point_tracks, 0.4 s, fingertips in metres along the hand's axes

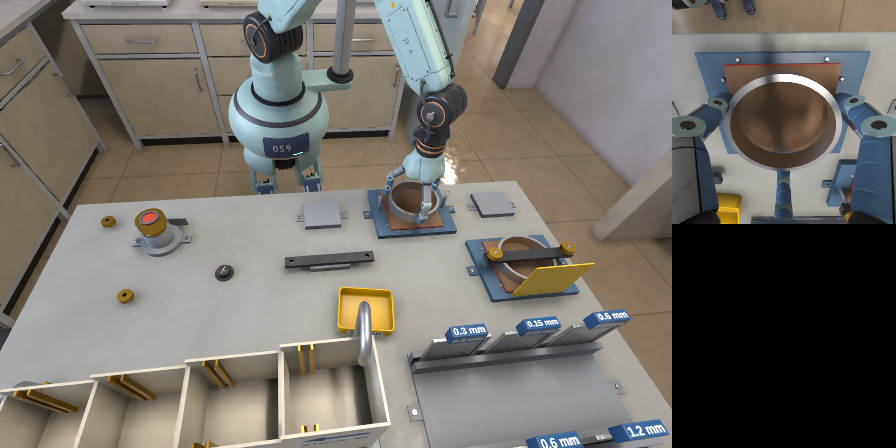R 196 -63 827, -3 64 76, 91 33 -24, 118, tips 0 -69 148, 58 33 147, -57 32 147. Base. Camera 1457, 4 -64 -76
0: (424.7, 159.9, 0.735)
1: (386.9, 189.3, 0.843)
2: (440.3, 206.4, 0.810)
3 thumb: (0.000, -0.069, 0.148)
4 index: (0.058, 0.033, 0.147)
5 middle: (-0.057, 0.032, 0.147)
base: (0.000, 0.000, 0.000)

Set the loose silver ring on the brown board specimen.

0: (423.2, 164.2, 0.743)
1: (388.8, 193.7, 0.850)
2: (435.9, 208.9, 0.820)
3 thumb: (0.000, -0.048, 0.149)
4 index: (0.025, 0.017, 0.146)
5 middle: (-0.025, 0.015, 0.146)
